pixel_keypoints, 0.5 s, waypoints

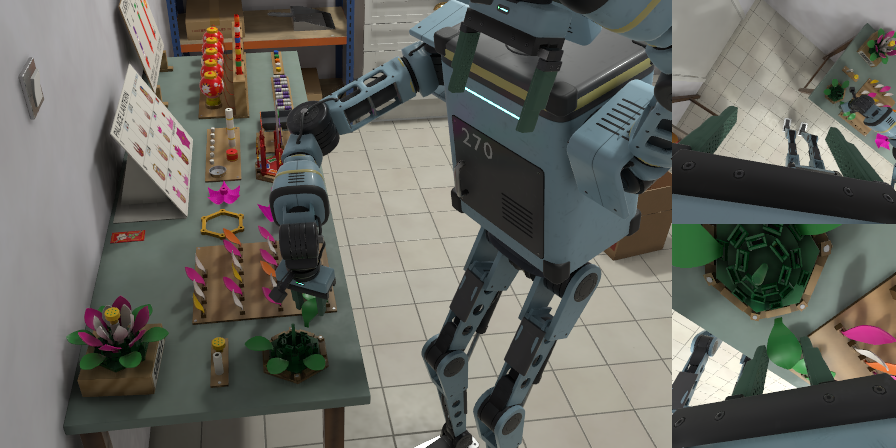R -53 174 1497, 8 68 73, -92 -22 31, 40. L 182 -145 831, -18 86 48, -52 -50 69, 110. Base. Camera 1084, 0 -81 -59

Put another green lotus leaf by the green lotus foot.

R464577495482636496459625495 L684163500 B500500500
